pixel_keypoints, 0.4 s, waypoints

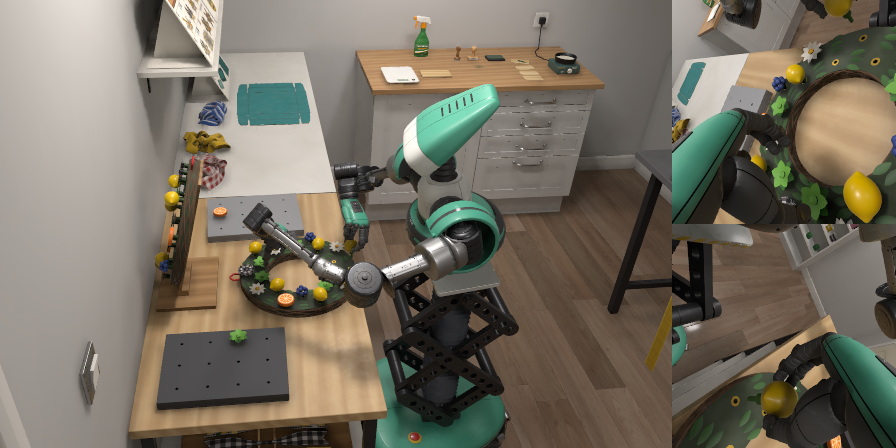R 48 60 1983, -26 88 40, 54 48 -69, 32, tips 15 22 124, 23 68 125, 6 70 126, -10 43 56, -22 42 51. L -183 89 1909, -19 77 61, -44 49 -75, 62, tips 15 -8 124, 24 -86 125, 7 -85 125, -10 -40 66, -22 -39 60. Base. Camera 1271, 2 -83 -56

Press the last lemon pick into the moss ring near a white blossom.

R525482504511529501518539506t499508499i500499500m500493498r500499500l501499501 L442497500430554502443534498t500500500i500500500m500500500r500500500l501500499
